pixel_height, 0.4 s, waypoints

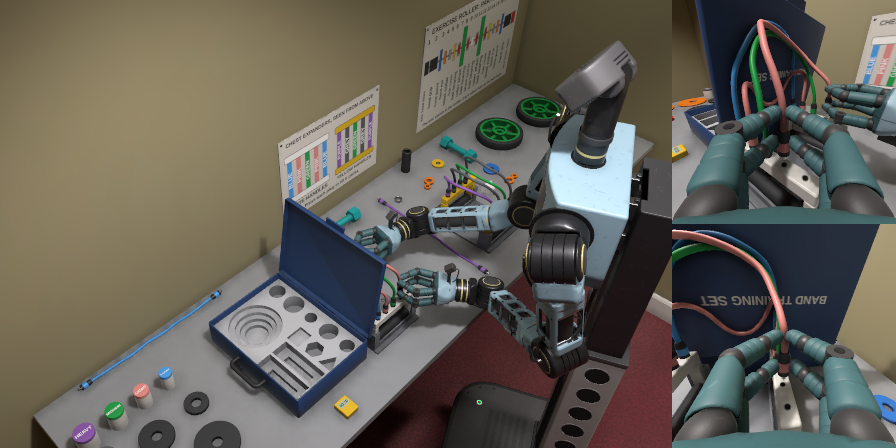R 52 1292 1265, -81 0 -58, -58 -2 81, 1, tips 19 -8 132, 19 9 131, -19 12 131, -19 -12 131. L 167 1289 1147, -99 0 12, 12 1 99, 2, tips 19 8 132, 19 -10 132, -19 -12 131, -19 12 130. Base. Camera 1447, 0 68 73, 100 0 0

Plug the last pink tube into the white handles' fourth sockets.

R357253154500500502499t500528481i500461471m500462473r500537474 L402285156500500504498t500472482i500539470m500537474r500464474 B500500500
